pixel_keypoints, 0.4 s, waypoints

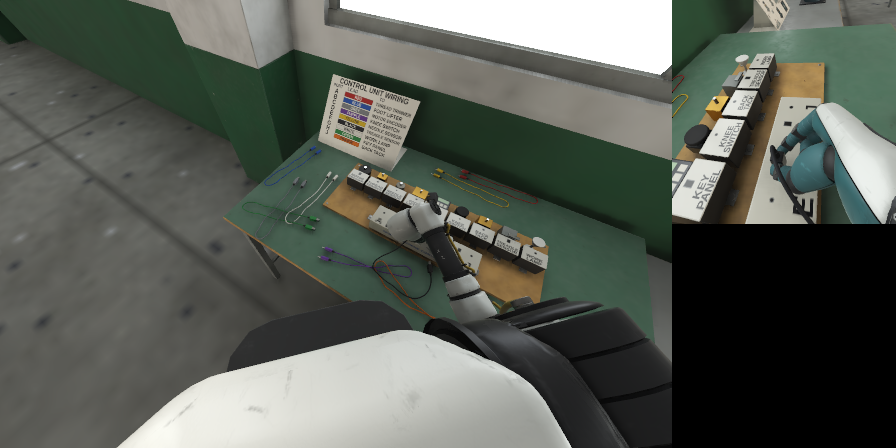R 349 37 755, 39 -7 92, 77 57 -29, 2, tips 14 34 125, 16 58 126, 7 45 63, -10 43 56, -22 42 51. Base. Head -12 57. Camera 762, 0 -54 -84

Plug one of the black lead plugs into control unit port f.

R604521510601513507604516511t502513496i502488496m500500500r500500500l500500500 B500500500
